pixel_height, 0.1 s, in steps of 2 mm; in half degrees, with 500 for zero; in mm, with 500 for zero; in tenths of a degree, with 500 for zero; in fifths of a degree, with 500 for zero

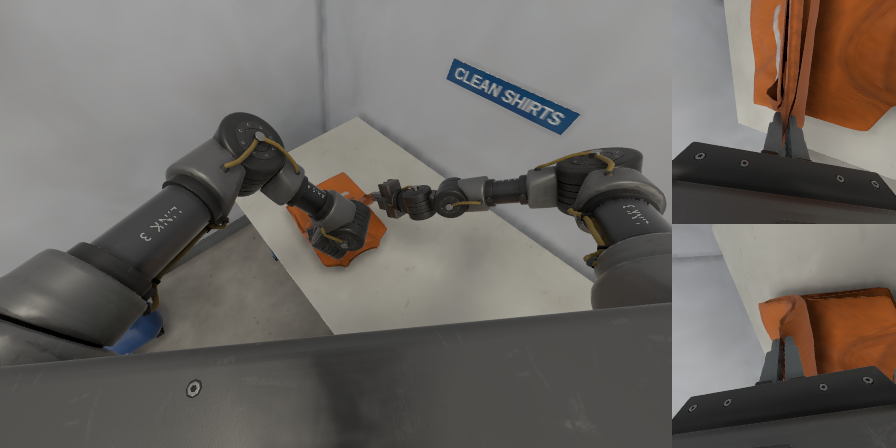R 135 634 506, -41 66 63, 36 75 -56, 5. L -56 633 392, -22 73 65, 24 69 -69, 7. Base. Head -5 58. Camera 824, 0 85 53, 100 0 0

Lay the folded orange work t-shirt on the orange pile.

R375199089501500501495 L318227090501500501498 B500500500
